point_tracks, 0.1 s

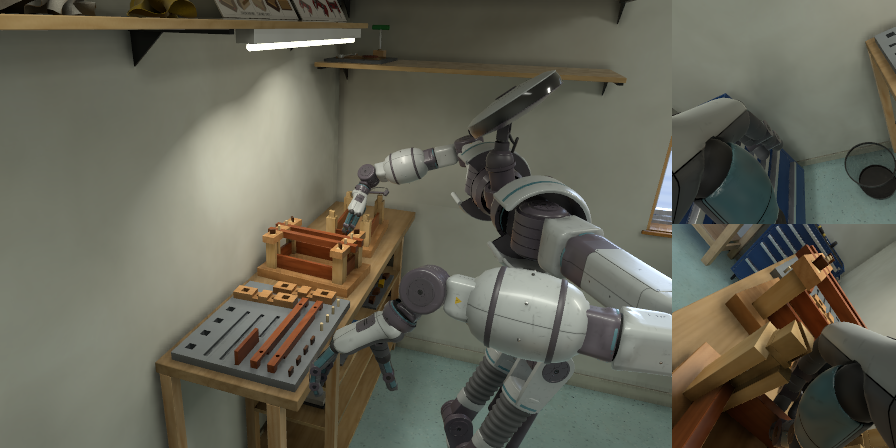R 57 26 2177, -34 87 35, -26 28 -93, 10, tips 21 42 152, 29 72 154, 6 72 154. L 37 311 994, -2 93 37, 100 1 3, 119, tips 22 14 152, 30 -130 154, 6 -130 154. Base. Camera 920, 2 -93 -37
0: (358.3, 204.3, 2.135)
1: (349.2, 228.1, 2.191)
2: (347.6, 230.1, 2.163)
3: (0.021, 0.042, 0.152)
4: (0.029, 0.072, 0.154)
5: (0.006, 0.072, 0.154)
10: (356.2, 329.5, 0.950)
11: (389.3, 382.0, 0.996)
12: (318.3, 381.6, 0.993)
13: (0.022, 0.014, 0.152)
14: (0.030, -0.130, 0.154)
15: (0.006, -0.130, 0.154)
base: (0.000, 0.000, 0.000)

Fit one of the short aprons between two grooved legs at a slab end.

0: (358.2, 204.3, 2.135)
1: (349.2, 228.0, 2.193)
2: (347.5, 230.2, 2.162)
3: (0.021, 0.040, 0.152)
4: (0.029, 0.075, 0.154)
5: (0.006, 0.075, 0.154)
10: (356.3, 329.4, 0.950)
11: (389.4, 381.8, 0.996)
12: (318.4, 381.5, 0.993)
